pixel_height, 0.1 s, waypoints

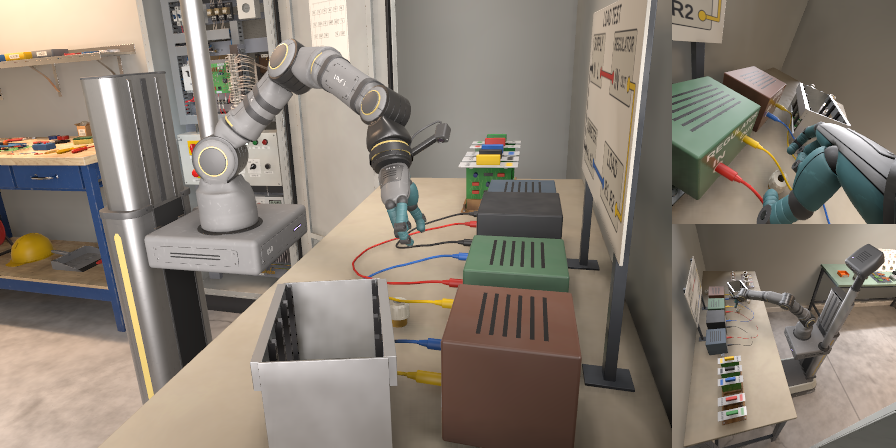R 99 257 700, 31 94 -13, -39 0 -92, 33, tips 13 8 92, 12 70 93, 5 36 62. Base. Camera 372, -2 31 95, 100 7 0

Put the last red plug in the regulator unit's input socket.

done
